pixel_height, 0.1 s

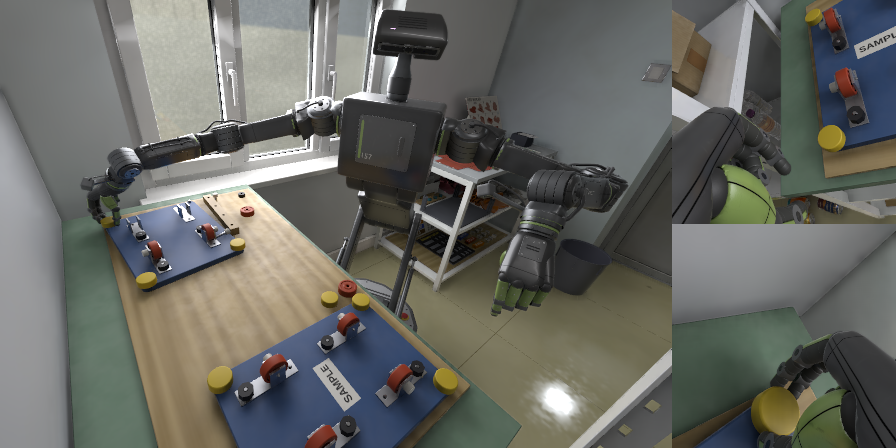R -649 524 792, -2 100 -2, -96 -2 27, 35, tips 15 21 124, 24 71 126, 5 71 125, -10 43 56, -22 42 51. L 328 389 399, 1 100 0, 52 0 85, 14, tips 15 -26 124, 15 -67 125, 6 -43 74, -9 -40 66, -21 -39 59. Base. Camera 565, 4 52 85, 100 -8 0

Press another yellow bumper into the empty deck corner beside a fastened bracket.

R108219041500500500505t500497500i500504500m499504500r500499500l501499500 L496303176500500500501t499500500i500500500m500500500r500500500l500500501 B500500500
